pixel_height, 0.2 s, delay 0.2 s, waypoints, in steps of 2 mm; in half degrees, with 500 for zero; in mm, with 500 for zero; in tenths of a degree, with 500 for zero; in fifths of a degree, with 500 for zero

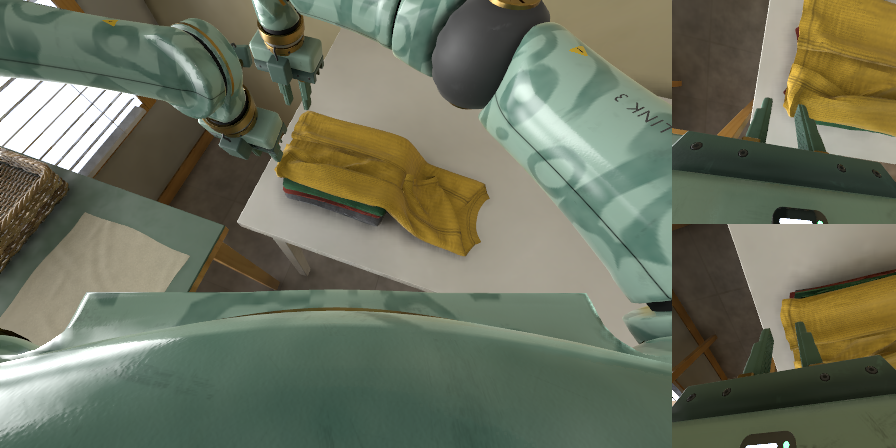R -79 389 425, 3 100 5, 94 -1 -34, 30. L -128 388 295, 9 97 24, 94 0 -34, 30. Base. Head 0 69. Camera 1291, 0 93 36, 100 0 0

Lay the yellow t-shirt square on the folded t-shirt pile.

R298097454499500501500 L268150455499500500500 B500500500 E499498
